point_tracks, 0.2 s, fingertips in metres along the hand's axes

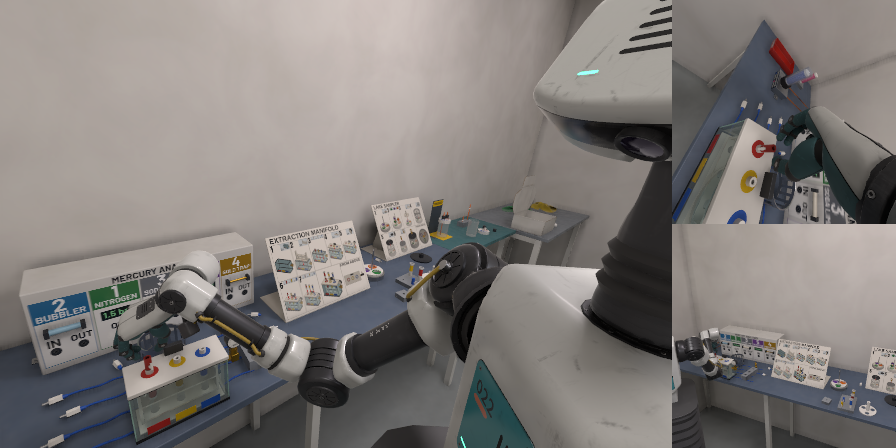R -397 263 648, -21 78 59, -90 8 -43, 24, tips 15 27 124, 24 66 125, 6 67 125, -10 41 65, -21 39 59. Base. Camera 685, 7 -94 -33
0: (136.7, 313.9, 0.577)
1: (158.3, 345.6, 0.657)
2: (133.8, 351.0, 0.638)
3 thumb: (0.015, 0.027, 0.124)
4 index: (0.024, 0.066, 0.125)
5 middle: (0.006, 0.067, 0.125)
6 ring: (-0.010, 0.041, 0.065)
7 little: (-0.021, 0.039, 0.059)
base: (0.000, 0.000, 0.000)

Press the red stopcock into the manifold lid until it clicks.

0: (137.5, 318.5, 0.579)
1: (158.6, 349.2, 0.660)
2: (134.2, 355.1, 0.641)
6 ring: (-0.010, 0.040, 0.065)
